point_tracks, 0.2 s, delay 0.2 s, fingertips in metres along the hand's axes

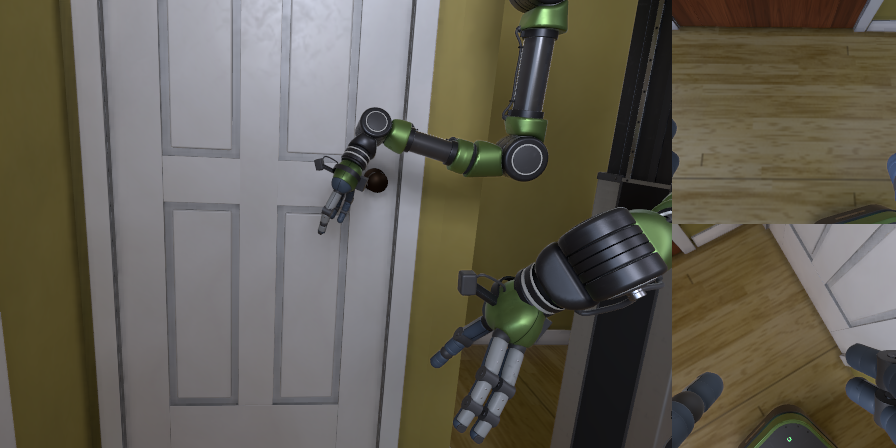R -13 -7 1112, -33 84 42, 34 -31 89, 77, tips 0 -48 146, 12 47 147, -12 47 147. L 144 197 577, -58 80 14, -3 -19 98, 126, tips 0 75 145, 12 -74 147, -12 -74 147. Camera 1262, 5 -97 -23
0: (346.7, 174.4, 1.062)
1: (321.6, 226.6, 1.069)
2: (336.4, 213.9, 1.155)
3 thumb: (0.000, -0.048, 0.146)
4 index: (0.012, 0.047, 0.147)
5 middle: (-0.012, 0.047, 0.147)
10: (515.8, 308.6, 0.561)
11: (439.0, 357.7, 0.649)
12: (472.0, 421.9, 0.506)
13 thumb: (0.000, 0.075, 0.145)
14 index: (0.012, -0.074, 0.147)
15 middle: (-0.012, -0.074, 0.147)

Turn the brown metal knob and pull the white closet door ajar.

0: (356.2, 159.3, 1.095)
1: (329.0, 205.4, 1.140)
2: (353.6, 190.5, 1.209)
3 thumb: (0.000, -0.050, 0.146)
4 index: (0.012, 0.048, 0.147)
5 middle: (-0.012, 0.048, 0.147)
10: (515.8, 308.6, 0.561)
11: (439.0, 357.7, 0.649)
12: (472.0, 421.8, 0.506)
